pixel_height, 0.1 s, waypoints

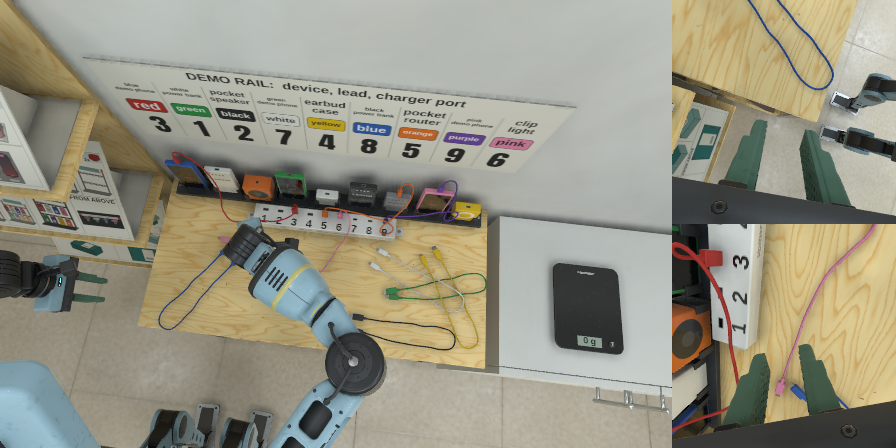R -184 1015 273, -4 95 30, 25 30 -92, 27. L -532 966 149, 41 91 1, 1 0 -100, 30. Base. Camera 1123, 0 95 30, 100 0 0

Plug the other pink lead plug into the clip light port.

R251238107492511512500 L098289158501500500500 B500501500
